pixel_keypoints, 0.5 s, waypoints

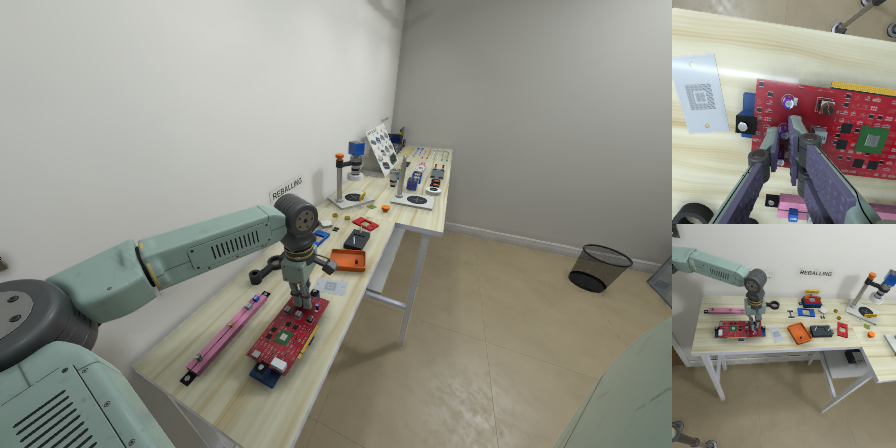R -81 190 591, 0 85 52, -29 50 -82, 9. Base. Camera 521, 0 -86 -52

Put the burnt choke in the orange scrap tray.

R464555495471599506464619485 B500500500
